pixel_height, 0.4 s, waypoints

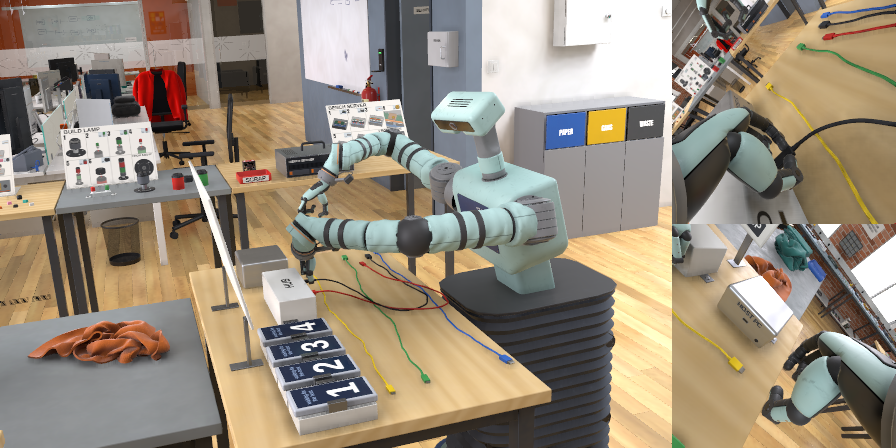R -96 565 2012, 0 100 0, -96 0 -28, 14, tips 14 21 90, 14 58 91, 5 37 63. L -106 662 1734, 3 100 1, 21 1 -98, 3, tips 16 -28 90, 16 -49 92, 6 -38 52. Base. Camera 696, -2 28 96, 100 5 0

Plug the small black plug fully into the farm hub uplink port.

R313218130500500500501t500499500i500500500m500500500 L307282034501500501497t502484491i502516489m500500500 B500500500
